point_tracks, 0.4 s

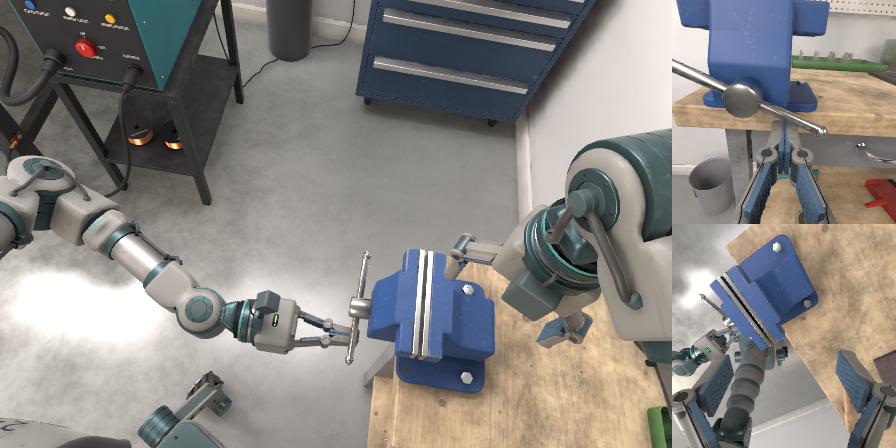R 165 79 469, -9 46 89, 79 58 -22, 96. L 19 168 685, 99 16 1, -14 87 -47, 0. Camera 1592, 8 -45 -89
0: (558.4, 254.6, 0.363)
1: (449.6, 267.0, 0.482)
2: (548.3, 337.5, 0.456)
10: (268.2, 323.1, 0.685)
11: (347.3, 342.9, 0.681)
12: (349.0, 329.6, 0.690)

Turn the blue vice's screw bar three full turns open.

0: (560.7, 258.6, 0.361)
1: (450.9, 269.7, 0.480)
2: (550.1, 340.7, 0.454)
10: (266.8, 299.5, 0.617)
11: (354.4, 322.4, 0.612)
12: (356.4, 307.9, 0.622)
